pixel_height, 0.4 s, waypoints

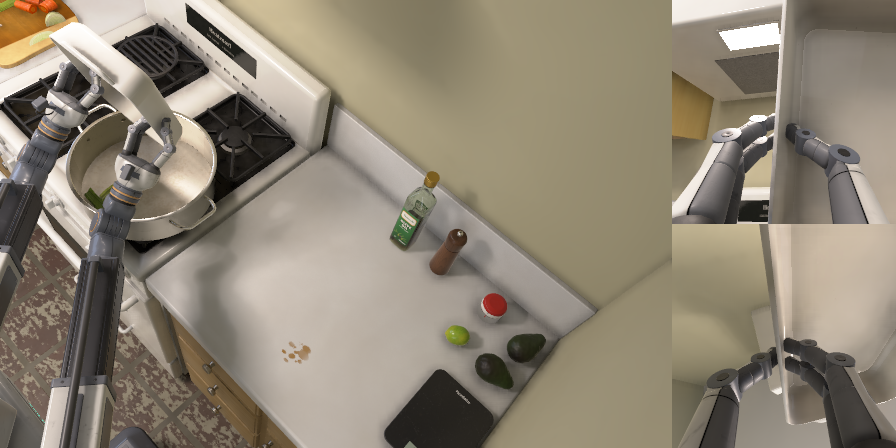R -238 905 775, 38 -60 70, -90 -6 44, 0, tips 0 -10 145, 12 6 145, -12 6 145. L -396 885 901, 48 -64 60, 82 9 -56, 0, tips 0 9 144, 12 -8 146, -12 -7 146. Camera 1272, 12 84 52, 99 -14 0

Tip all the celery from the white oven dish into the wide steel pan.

R170121357486500512500t500524486i500492497m500490496 L106062379486501513500t500483491i500519490m500515493
